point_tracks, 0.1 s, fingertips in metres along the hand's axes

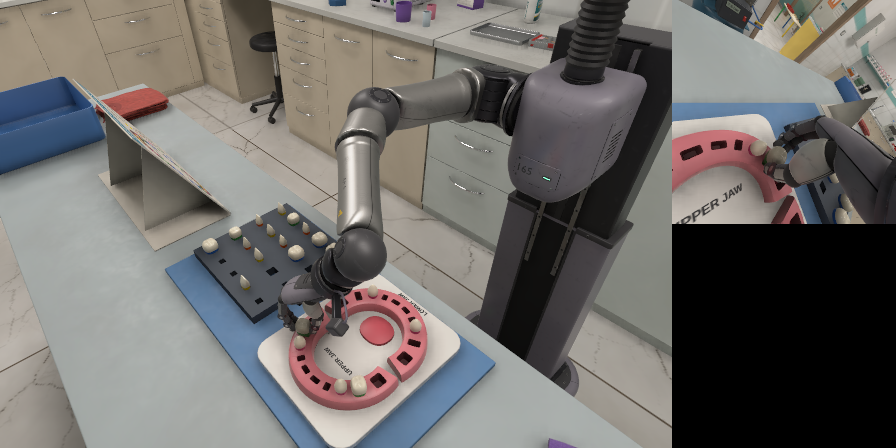R -53 164 712, 5 77 64, -93 -20 32, 20, tips 13 23 105, 20 55 105, 5 56 105, -8 36 47. Base. Camera 645, -5 -77 -64
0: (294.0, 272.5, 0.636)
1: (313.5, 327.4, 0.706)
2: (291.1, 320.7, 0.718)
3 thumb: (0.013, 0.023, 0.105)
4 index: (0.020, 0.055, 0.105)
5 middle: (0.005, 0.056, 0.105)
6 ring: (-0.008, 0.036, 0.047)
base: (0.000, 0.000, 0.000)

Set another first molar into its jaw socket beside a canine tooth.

0: (294.5, 276.2, 0.641)
1: (309.6, 329.1, 0.713)
2: (295.7, 324.8, 0.721)
3 thumb: (0.014, 0.033, 0.102)
4 index: (0.019, 0.052, 0.104)
5 middle: (0.005, 0.051, 0.103)
6 ring: (-0.008, 0.035, 0.047)
